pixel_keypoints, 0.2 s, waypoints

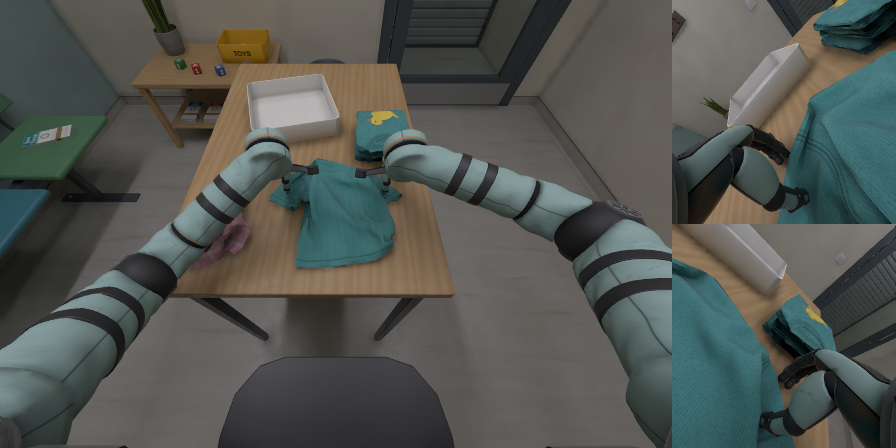R 124 -105 641, 0 54 84, 14 -83 53, 41, tips 12 13 104, 18 66 105, 3 67 105. L -127 -109 644, 0 54 84, 20 83 -53, 42, tips 13 -12 105, 18 -67 105, 4 -67 105. Base. Head 0 48. Camera 1318, 0 -54 -84

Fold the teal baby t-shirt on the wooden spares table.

R557382503547450507548427499t500504500i500495500m500495500 L441380502451447506449424498t500495500i500505500m500505500
